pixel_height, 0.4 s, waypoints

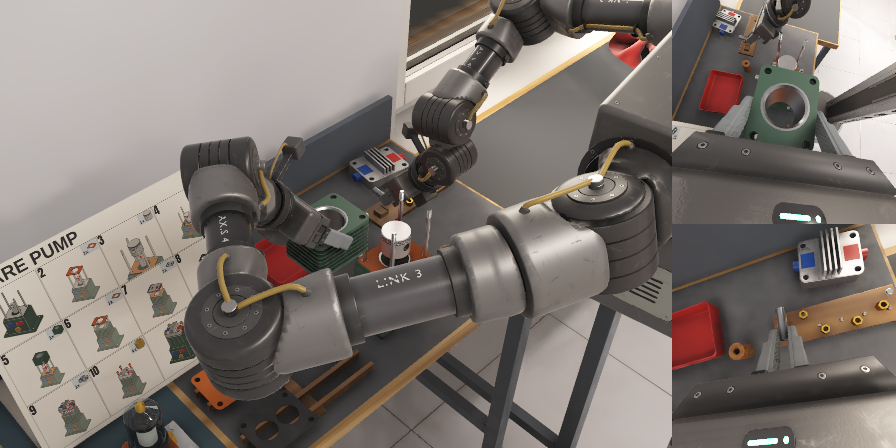R 109 1058 1239, -42 79 44, 75 3 66, 13. L -16 849 928, 51 71 48, 69 0 -73, 82. Camera 1128, 0 67 74, 100 0 0

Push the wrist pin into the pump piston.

R407174142472499512496 L322223283501500499490
